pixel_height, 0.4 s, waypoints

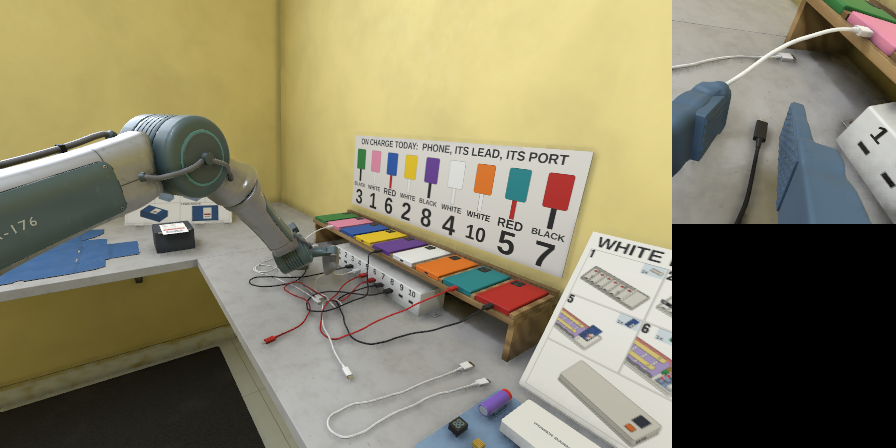R -70 372 944, 8 35 93, 99 -11 -4, 40. Base. Camera 426, 1 28 96, 100 -4 0

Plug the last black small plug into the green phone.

R308254046503499498500 B500500500
